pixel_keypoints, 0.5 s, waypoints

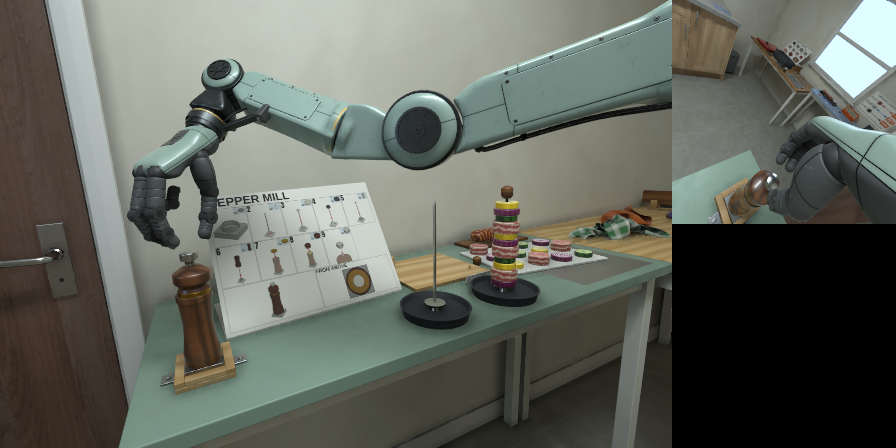R -229 13 496, 6 98 19, -59 18 -79, 37, tips 19 26 148, 31 83 149, 8 82 150, -13 49 79. Base. Camera 325, -6 -98 -19

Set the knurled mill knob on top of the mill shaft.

R341422512368533508335546516t500501500i500500500m500502500r500499500
